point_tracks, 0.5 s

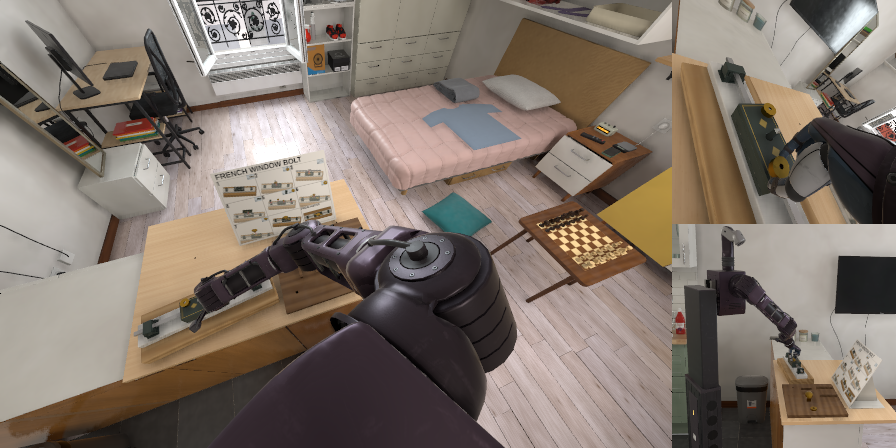R -374 231 690, 0 57 82, -85 -43 30, 15, tips 10 19 104, 12 57 105, 6 37 53, -8 33 49, -18 33 44. Base. Head -48 55. Camera 810, 0 -57 -82
0: (193.8, 284.5, 0.592)
1: (217.8, 300.9, 0.685)
2: (209.9, 294.9, 0.696)
3: (0.010, 0.019, 0.104)
4: (0.012, 0.057, 0.105)
5: (0.006, 0.037, 0.053)
6: (-0.008, 0.033, 0.049)
7: (-0.018, 0.033, 0.044)
base: (0.000, 0.000, 0.000)
head: (-0.837, 0.959)

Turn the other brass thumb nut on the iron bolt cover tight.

0: (193.9, 284.9, 0.592)
1: (219.9, 297.6, 0.692)
2: (208.2, 299.6, 0.688)
3: (0.011, 0.020, 0.104)
4: (0.012, 0.058, 0.105)
5: (0.006, 0.037, 0.059)
6: (-0.008, 0.033, 0.054)
7: (-0.017, 0.033, 0.047)
base: (0.000, 0.000, -0.001)
